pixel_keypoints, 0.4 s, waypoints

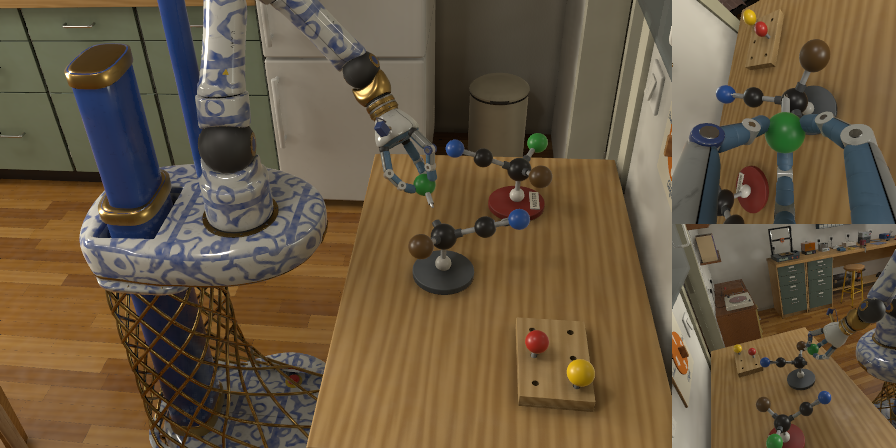R 170 -85 1431, 48 88 -7, -54 35 77, 35, tips 0 -24 145, 23 14 146, -21 14 146. Base. Camera 1001, -7 -79 -60

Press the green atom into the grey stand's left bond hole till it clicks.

R558365547589438551572451535t500534479i459475466m541476465 B500500500
